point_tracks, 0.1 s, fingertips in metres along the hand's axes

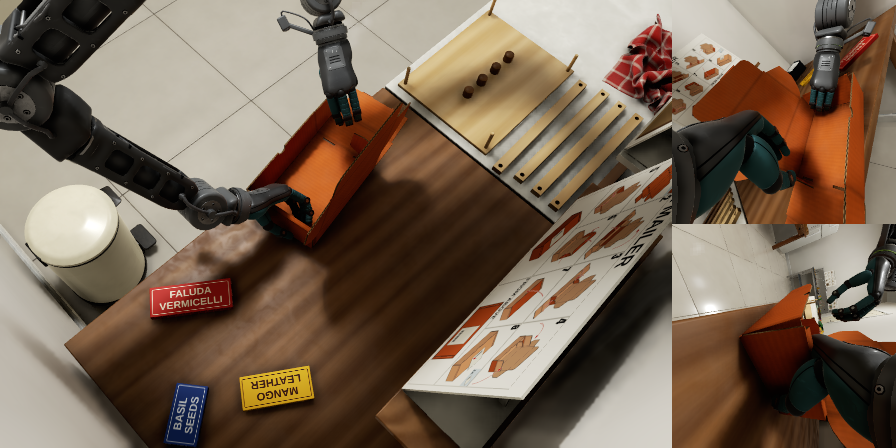R -84 4 1168, 52 62 58, 53 -77 35, 24, tips 15 28 124, 21 66 125, 4 67 126, -13 67 122. L 10 -220 1170, 20 58 79, -13 -78 60, 24, tips 15 -28 123, 21 -66 125, 4 -68 125, -13 -70 122. Base. Camera 1079, 5 -43 -90
0: (255.7, 184.9, 1.098)
1: (286.2, 233.7, 1.160)
2: (298.4, 216.5, 1.176)
3 thumb: (0.015, 0.028, 0.124)
4 index: (0.021, 0.066, 0.125)
5 middle: (0.004, 0.067, 0.126)
6 ring: (-0.013, 0.067, 0.122)
10: (327.7, 63.8, 1.075)
11: (338.7, 104.4, 1.184)
12: (341.8, 119.3, 1.157)
13 thumb: (0.015, -0.028, 0.123)
14 index: (0.021, -0.066, 0.125)
15 middle: (0.004, -0.068, 0.125)
16 ring: (-0.013, -0.070, 0.122)
base: (0.000, 0.000, 0.000)

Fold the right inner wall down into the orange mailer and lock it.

0: (255.5, 185.3, 1.099)
1: (286.7, 233.3, 1.161)
2: (298.0, 217.3, 1.176)
3 thumb: (0.016, 0.030, 0.124)
4 index: (0.021, 0.064, 0.125)
5 middle: (0.004, 0.067, 0.125)
10: (331.1, 64.3, 1.076)
11: (343.7, 104.4, 1.185)
12: (343.2, 121.7, 1.155)
13 thumb: (0.015, -0.025, 0.124)
14 index: (0.021, -0.069, 0.125)
15 middle: (0.004, -0.069, 0.125)
16 ring: (-0.013, -0.069, 0.122)
